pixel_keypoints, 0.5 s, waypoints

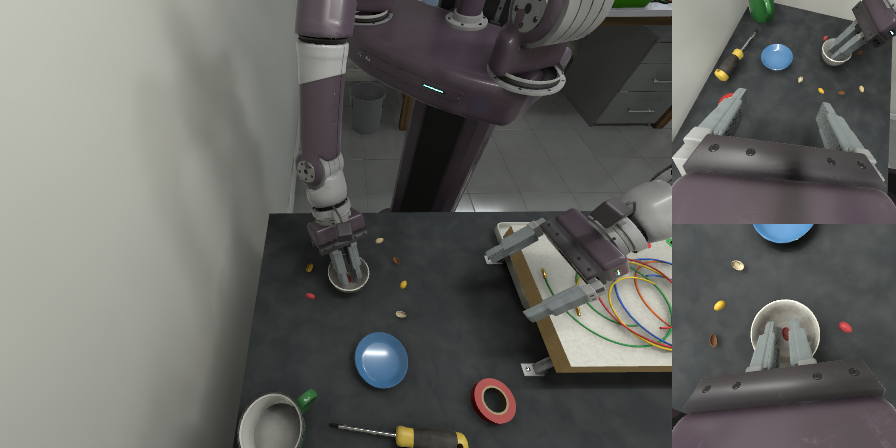R 26 98 614, 24 88 40, -89 36 -27, 18. L 265 86 467, -74 55 39, -17 -71 69, 94. Camera 1379, 0 -60 -80

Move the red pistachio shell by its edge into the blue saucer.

R497499505521573504504585504 L761520500656540500699636500
